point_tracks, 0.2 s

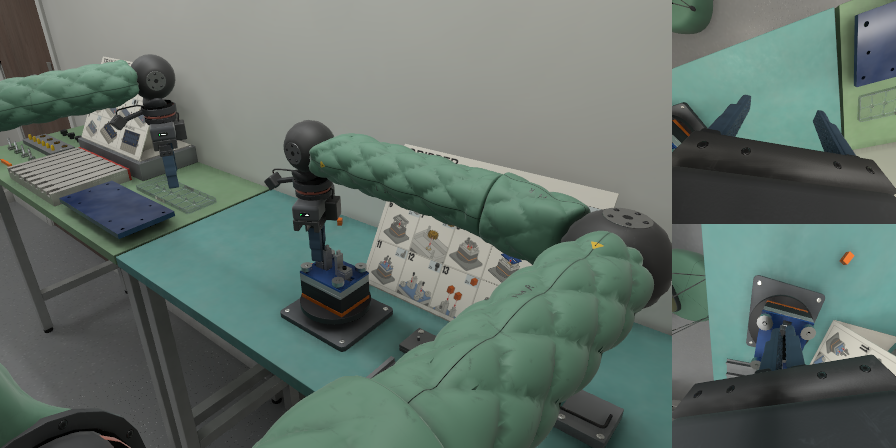R -33 53 1003, 6 89 46, 26 -46 85, 7. L -356 -108 1169, 5 89 46, -29 -43 86, 88. Camera 1487, -5 -89 -46
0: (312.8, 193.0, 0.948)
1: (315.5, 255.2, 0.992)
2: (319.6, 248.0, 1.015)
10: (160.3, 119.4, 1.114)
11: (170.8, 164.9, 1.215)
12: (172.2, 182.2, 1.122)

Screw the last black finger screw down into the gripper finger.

0: (313.1, 192.5, 0.949)
1: (315.9, 253.8, 0.996)
2: (319.9, 248.5, 1.012)
10: (160.3, 119.4, 1.114)
11: (170.8, 164.9, 1.215)
12: (172.2, 182.2, 1.123)
